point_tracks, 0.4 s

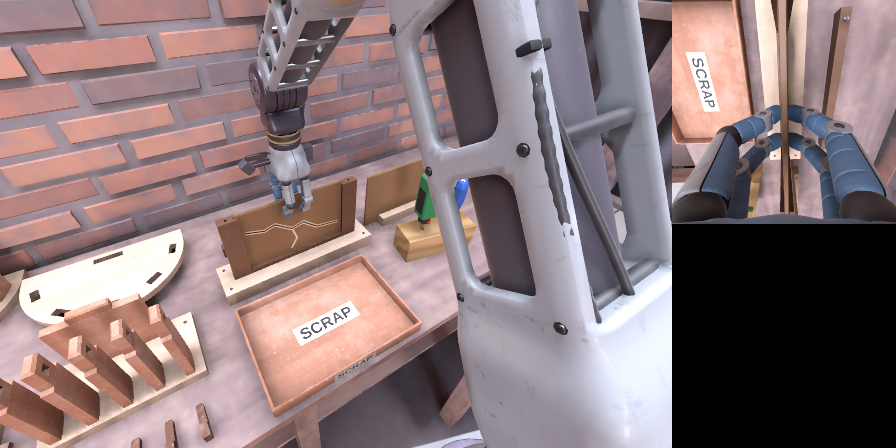R -94 -37 659, 0 74 67, -51 -58 64, 1, tips 19 -7 146, 18 9 146, -18 9 146, -18 -8 146. Base. Head -12 41. Camera 581, 0 -75 -66
0: (285.8, 156.5, 0.579)
1: (293.8, 208.4, 0.652)
2: (289.7, 203.2, 0.666)
3: (0.019, -0.007, 0.146)
4: (0.018, 0.009, 0.146)
5: (-0.018, 0.009, 0.146)
6: (-0.018, -0.008, 0.146)
base: (0.000, 0.000, 0.000)
head: (-0.208, 0.720)

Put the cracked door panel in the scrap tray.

0: (284.6, 146.5, 0.565)
1: (292.8, 200.5, 0.639)
2: (288.8, 195.6, 0.652)
3: (0.019, 0.019, 0.129)
4: (0.018, -0.028, 0.121)
5: (-0.018, -0.027, 0.122)
6: (-0.018, 0.028, 0.121)
head: (-0.206, 0.719)
